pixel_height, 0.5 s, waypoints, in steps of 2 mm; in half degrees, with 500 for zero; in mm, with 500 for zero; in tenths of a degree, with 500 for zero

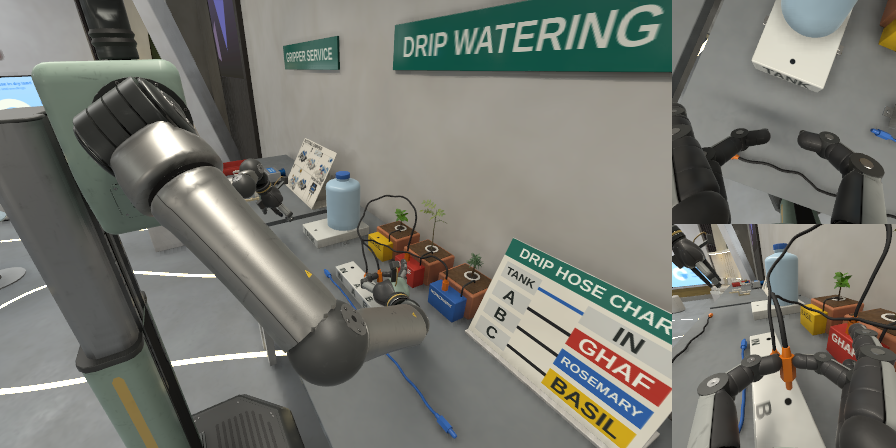R 104 543 737, -19 14 97, 98 -1 19, 10, tips 0 -11 129, 23 79 145, 0 16 130, -23 79 145. L -206 512 1059, 33 89 31, 69 -1 -73, 28, tips 0 23 129, 23 -103 129, 0 -22 130, -23 -102 129. Base. Camera 1452, -1 46 89, 100 3 0

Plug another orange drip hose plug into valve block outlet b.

R377276450502500501490t500512492i500500500m500480488r500500500 L284217470500500500501t500500500i500500500m500499500r500500500 B500500500
